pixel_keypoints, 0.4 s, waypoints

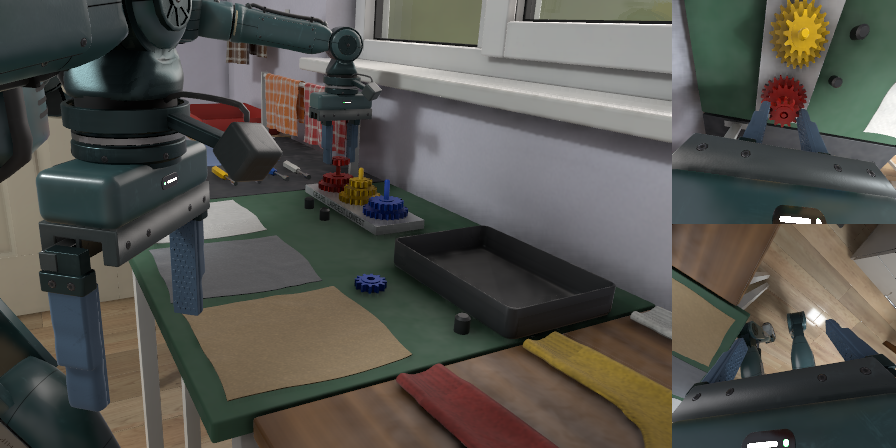R -125 73 390, -3 95 32, -23 30 -92, 110. L 6 -131 1157, -3 95 32, -90 11 -43, 39. Base. Camera 327, 3 -95 -32

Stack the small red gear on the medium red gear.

L504313503492407505512405501
